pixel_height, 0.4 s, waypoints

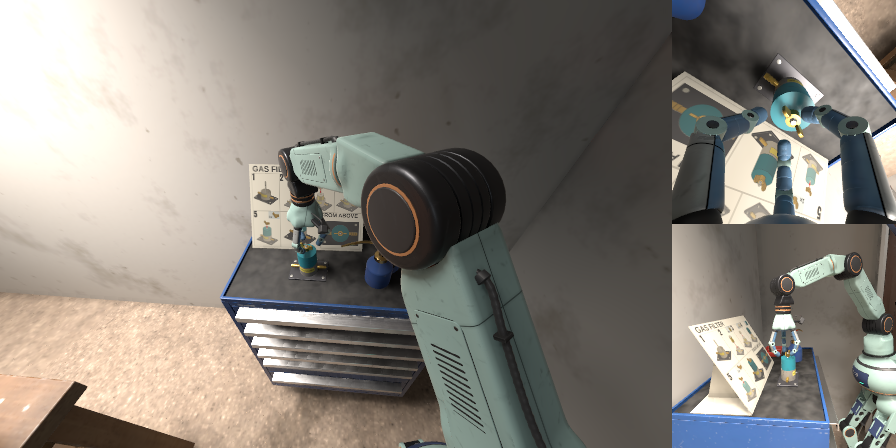R -83 471 470, 0 100 0, -100 0 -9, 45, tips 0 -30 146, 27 15 147, -26 15 146. Base. Camera 589, 0 65 76, 100 0 0

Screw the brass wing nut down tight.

R300244119500500500499t500500500i500500500m500500500 B500500500
